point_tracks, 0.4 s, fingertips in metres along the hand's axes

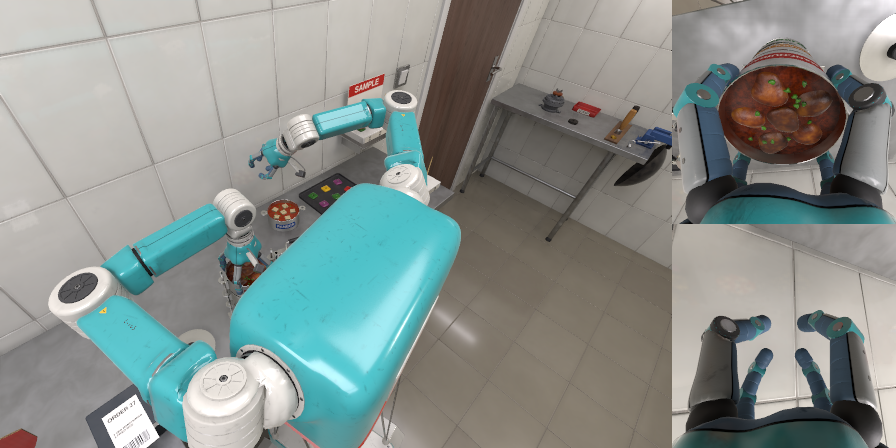R -227 -174 1043, -66 31 68, -73 -7 -68, 39, tips 0 -26 123, 26 0 123, 0 26 123, -26 0 123. L -223 120 871, -5 70 71, -16 70 -70, 103, tips 0 58 124, 59 0 123, 0 -59 123, -57 0 123. Base. Camera 863, 6 -71 -70
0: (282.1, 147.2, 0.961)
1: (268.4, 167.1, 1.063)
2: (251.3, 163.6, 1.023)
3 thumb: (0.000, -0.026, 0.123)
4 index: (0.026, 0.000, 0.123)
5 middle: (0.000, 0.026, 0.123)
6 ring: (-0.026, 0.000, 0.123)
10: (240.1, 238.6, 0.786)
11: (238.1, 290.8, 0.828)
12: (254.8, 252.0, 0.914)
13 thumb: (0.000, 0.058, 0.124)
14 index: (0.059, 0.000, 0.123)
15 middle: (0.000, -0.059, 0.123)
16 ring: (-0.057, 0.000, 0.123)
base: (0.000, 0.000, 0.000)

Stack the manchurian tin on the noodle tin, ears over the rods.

0: (282.2, 147.2, 0.960)
1: (268.4, 167.1, 1.062)
2: (251.3, 163.6, 1.022)
4 index: (0.027, 0.000, 0.123)
10: (240.6, 240.4, 0.789)
11: (238.0, 293.4, 0.829)
12: (255.6, 252.3, 0.920)
13 thumb: (0.000, 0.062, 0.124)
14 index: (0.064, 0.000, 0.123)
15 middle: (0.000, -0.063, 0.123)
16 ring: (-0.061, 0.000, 0.123)
